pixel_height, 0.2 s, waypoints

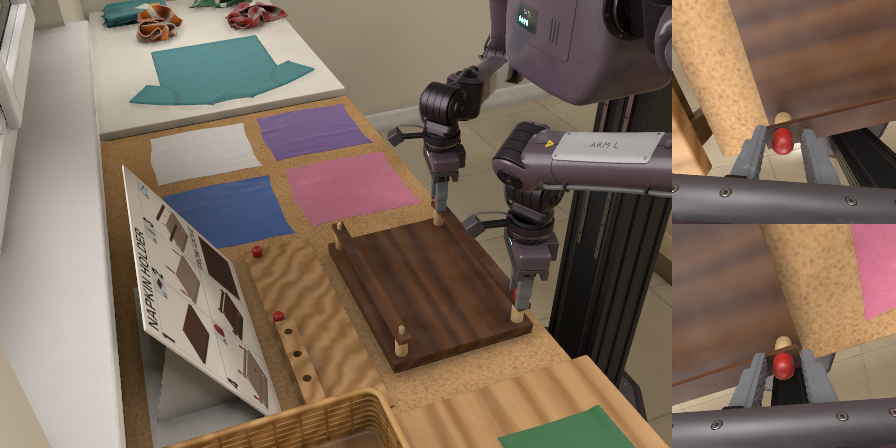R 166 732 1093, 0 100 0, -7 0 100, 34. L 261 732 808, 0 100 0, 3 0 100, 34. Base. Camera 814, -3 58 81, 100 5 0

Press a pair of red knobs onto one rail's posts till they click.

R438198084500500500501 L519292082500500500501 B500500500
